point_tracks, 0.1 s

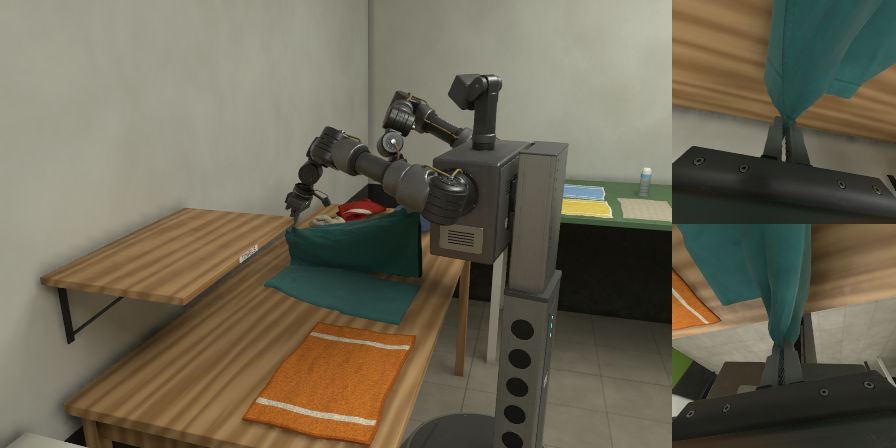R 228 -46 1775, 30 95 -1, 40 -11 91, 4. L -156 11 1970, -35 86 36, -32 25 -91, 7. Base. Camera 765, -2 -95 -31
0: (397.5, 170.7, 1.777)
1: (408.2, 208.3, 1.765)
2: (410.4, 207.6, 1.786)
10: (300.9, 195.1, 1.927)
11: (287.8, 227.2, 1.958)
12: (290.8, 225.2, 1.982)
base: (0.000, 0.000, 0.000)

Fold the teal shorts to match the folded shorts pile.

0: (394.4, 176.0, 1.751)
1: (405.3, 214.0, 1.738)
2: (407.2, 213.5, 1.756)
10: (299.2, 198.4, 1.915)
11: (285.3, 230.7, 1.941)
12: (288.4, 228.8, 1.967)
